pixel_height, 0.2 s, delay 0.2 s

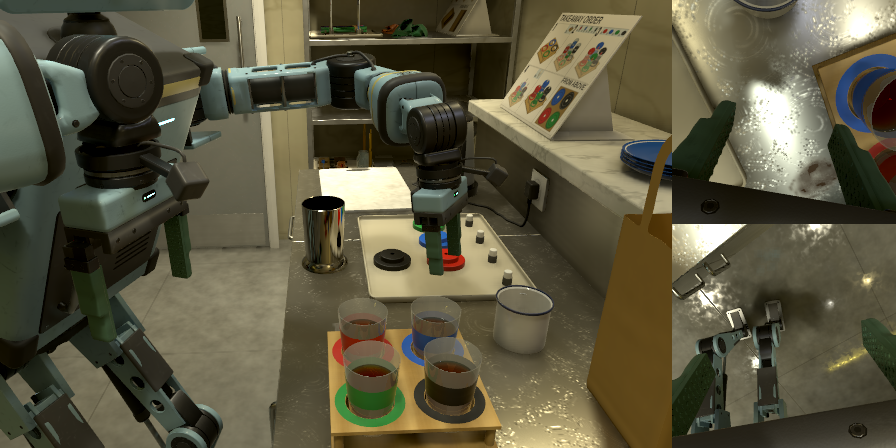R -194 263 440, 0 100 0, -32 0 -95, 110. L 171 376 732, 12 99 -9, -53 -2 -85, 70. Base. Camera 517, -1 40 92, 100 1 0

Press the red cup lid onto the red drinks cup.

R145293255500500500500 L442241121504493506500 B500500500
